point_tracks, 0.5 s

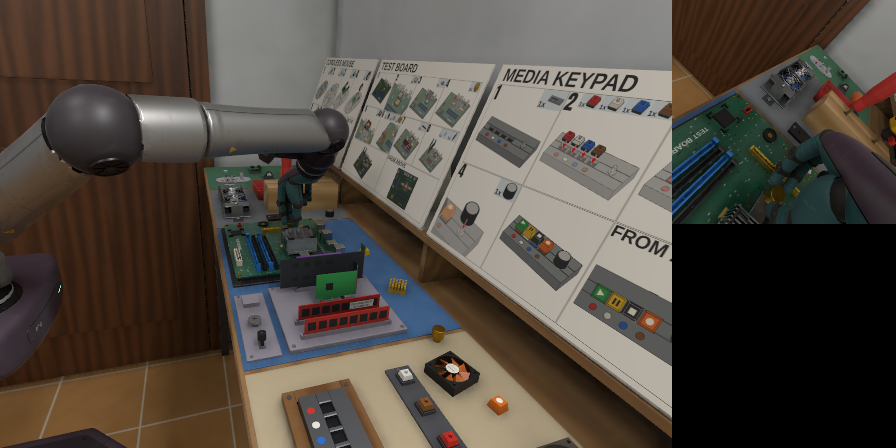R -95 -9 840, -5 92 38, -50 -35 79, 14, tips 15 32 125, 24 61 126, 6 61 125, -10 40 66, -21 39 60. Base. Camera 372, 6 -92 -38
0: (291.0, 164.3, 0.795)
1: (293.9, 221.7, 0.827)
2: (287.4, 216.3, 0.854)
3: (0.015, 0.032, 0.125)
4: (0.024, 0.061, 0.126)
5: (0.006, 0.061, 0.125)
6: (-0.010, 0.040, 0.066)
7: (-0.021, 0.039, 0.060)
base: (0.000, 0.000, 0.000)

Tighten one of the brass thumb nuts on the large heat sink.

0: (291.5, 166.1, 0.795)
1: (292.7, 222.2, 0.834)
2: (288.3, 219.0, 0.849)
3: (0.016, 0.049, 0.119)
4: (0.022, 0.052, 0.122)
5: (0.006, 0.055, 0.122)
6: (-0.010, 0.040, 0.061)
7: (-0.020, 0.039, 0.055)
